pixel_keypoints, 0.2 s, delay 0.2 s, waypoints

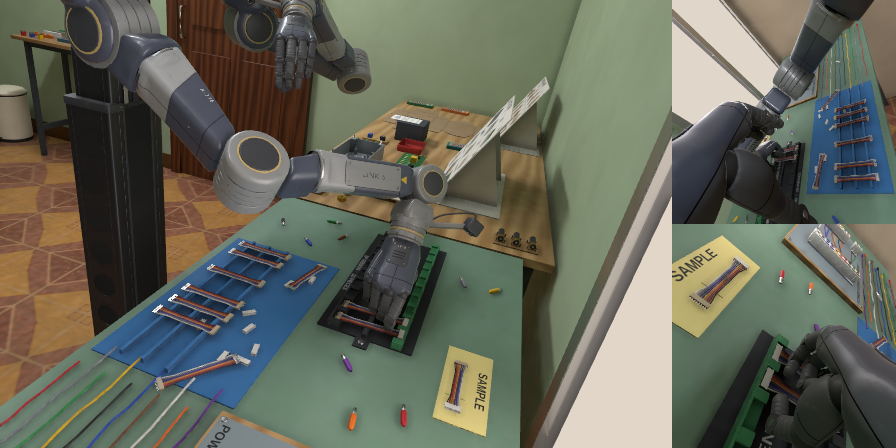R 93 164 792, -13 90 42, -35 36 -87, 10, tips 17 29 107, 18 65 108, 7 44 72, -10 42 61, -22 40 55. L -101 -268 910, -11 98 19, -9 -20 98, 96, tips 15 12 123, 21 -106 124, 4 -106 125, -13 -107 122, -28 -104 102. Base. Camera 490, 12 -89 -44

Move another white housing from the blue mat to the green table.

R568551500t500500500i500500500m500500501r500500502l500500502 L452193499447295499446287499 B500500501
